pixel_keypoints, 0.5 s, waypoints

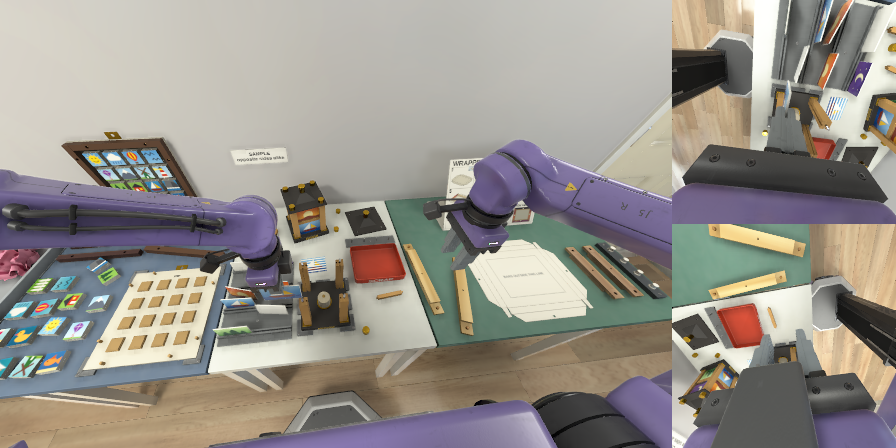R 252 68 478, 0 67 74, 13 73 -67, 34. L -132 139 494, 0 67 74, -8 -74 67, 2. Base. Camera 701, 0 -67 -74

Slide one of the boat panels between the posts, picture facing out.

R643488502610531501622562501 L479540513482583507482591516 B500500500
